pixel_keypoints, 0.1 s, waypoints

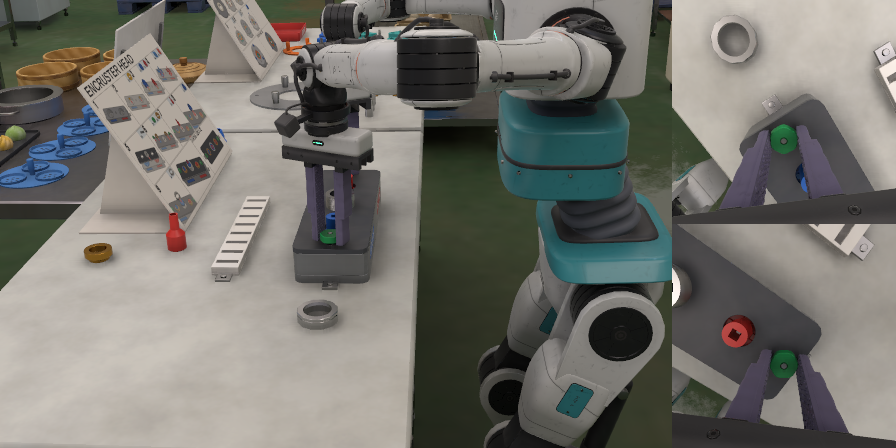R 22 -108 1617, 5 91 40, -35 -36 86, 30. L -8 14 1346, 4 91 40, -87 -17 47, 30. Base. Camera 633, -4 -91 -41

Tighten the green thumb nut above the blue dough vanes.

R508315500512417502510405498 L491401500485507502503518498 B500500500
